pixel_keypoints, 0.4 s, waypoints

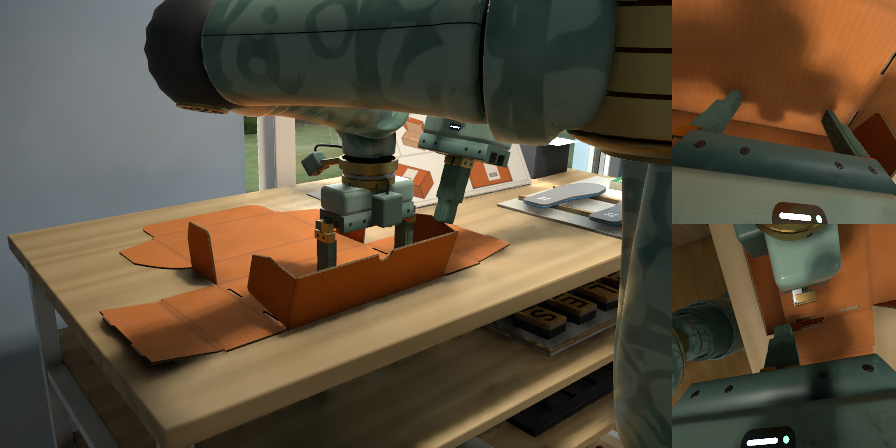R 139 -14 813, -24 96 10, -61 -23 76, 0. L 38 65 799, 0 95 30, 79 -19 59, 109. Base. Camera 322, 0 -95 -31

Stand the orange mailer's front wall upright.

R620357525601493524591488523 L531447505566570504485604499 B500500500
